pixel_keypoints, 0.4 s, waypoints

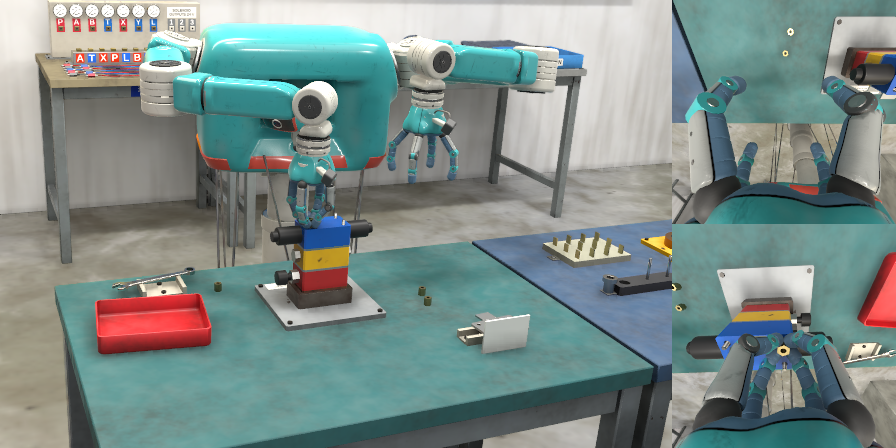R -48 -7 1581, -6 94 34, -91 -19 37, 8, tips 0 -10 123, 9 0 122, 0 11 123, -11 0 123. L 165 -105 1694, -5 94 35, -38 30 -87, 103, tips 0 59 123, 58 0 123, 0 -58 123, -58 0 123. Base. Camera 707, 5 -94 -34

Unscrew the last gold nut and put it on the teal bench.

R476396501477491508468493494t500515491i483500489m500478487r521500488 L589327500574430499593405502t500500500i500500500m500499500r499500500 B500500500
